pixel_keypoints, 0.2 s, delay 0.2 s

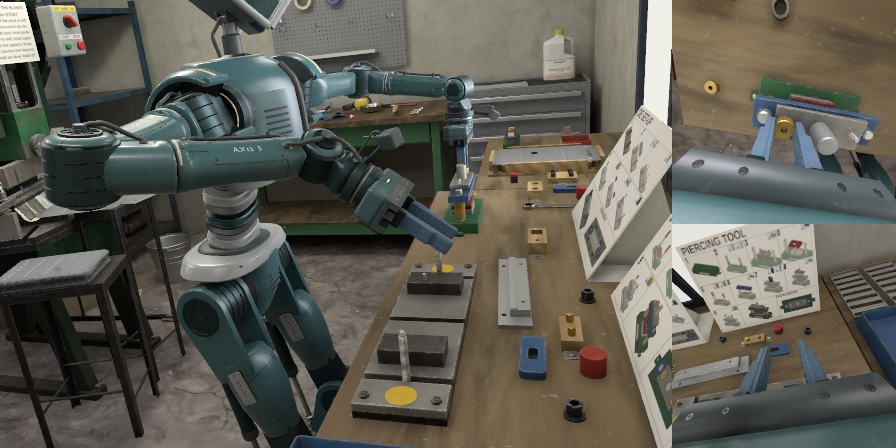R 149 18 797, 84 54 -7, -29 33 -90, 38. L 337 -149 1545, 12 94 31, -34 33 -88, 25. Base. Camera 502, -12 -94 -31

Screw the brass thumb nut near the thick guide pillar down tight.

R534448500 L623349500623420497627411504 B500500500
